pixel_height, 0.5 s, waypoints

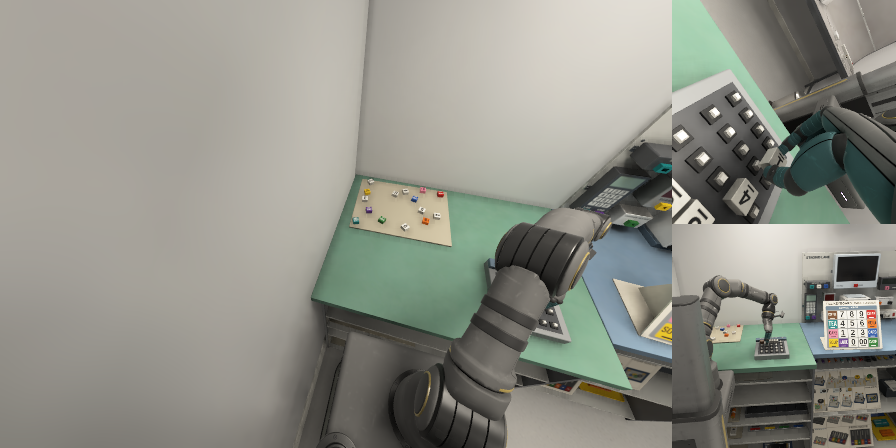R 497 569 223, -20 98 6, -27 0 -96, 7, tips 13 26 104, 13 54 105, 6 38 53. Base. Camera 637, 0 77 64, 100 0 0

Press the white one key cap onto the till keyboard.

R522301048500500500493t503529485i506471485m500500501 B500500500
